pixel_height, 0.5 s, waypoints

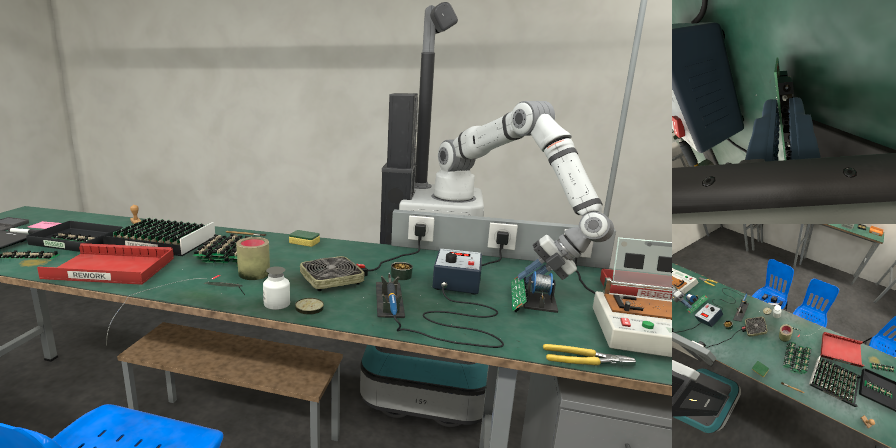R 521 532 1218, -66 73 21, 69 69 -23, 8. Base. Camera 569, 0 30 95, 100 0 0

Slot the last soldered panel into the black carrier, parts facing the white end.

R517259087494500481492
